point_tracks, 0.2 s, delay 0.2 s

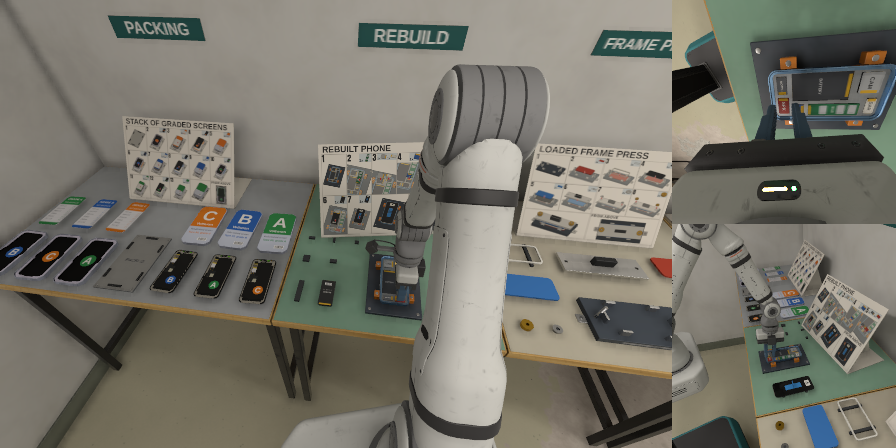R 171 180 807, 0 80 61, 12 -60 79, 21. Base. Camera 739, 0 -73 -69
0: (405.9, 258.2, 0.734)
1: (400.0, 297.3, 0.790)
2: (399.3, 285.2, 0.823)
base: (0.000, 0.000, 0.000)

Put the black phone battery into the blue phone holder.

0: (400.9, 257.3, 0.733)
1: (395.9, 302.6, 0.774)
2: (394.8, 278.7, 0.838)
